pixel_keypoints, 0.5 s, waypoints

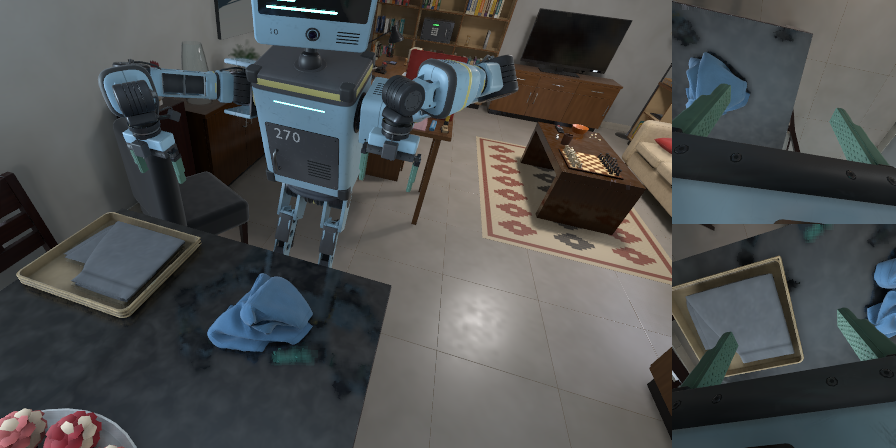R -466 -138 933, -5 71 71, 95 26 -19, 110. L 124 -109 868, -10 79 60, 94 27 -20, 110. Base. Camera 1610, 10 -79 -60

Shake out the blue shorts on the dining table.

R321395500328444504346460495 L558366500 B500500500
